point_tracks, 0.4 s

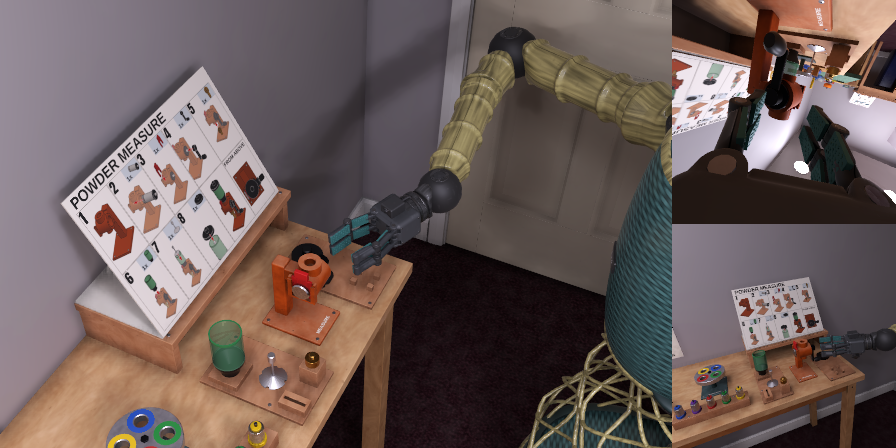R 23 49 1634, -77 49 -39, 63 52 -58, 56. Base. Camera 1320, 0 -71 -70
0: (396.2, 217.8, 1.681)
1: (334.7, 238.9, 1.656)
2: (361.0, 261.0, 1.612)
base: (0.000, 0.000, 0.000)

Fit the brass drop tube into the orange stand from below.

0: (415.7, 243.9, 1.614)
1: (348.2, 253.1, 1.636)
2: (360.5, 282.1, 1.583)
base: (0.000, 0.000, -0.001)
